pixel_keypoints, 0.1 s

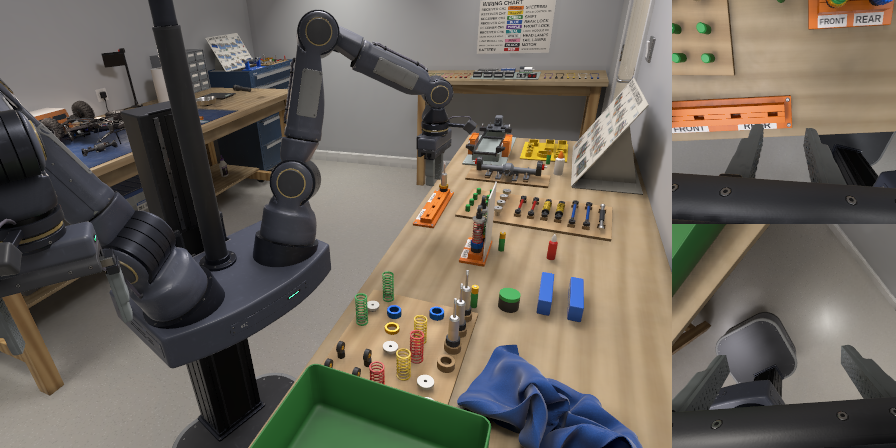R -321 124 543, 7 89 46, -91 24 -33, 110. L 259 -122 1178, 7 89 45, -55 42 -72, 39. Base. Camera 589, -7 -89 -45

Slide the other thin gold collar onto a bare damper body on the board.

R200523500294626500177676500 L595373460588447462598435462 B500500500
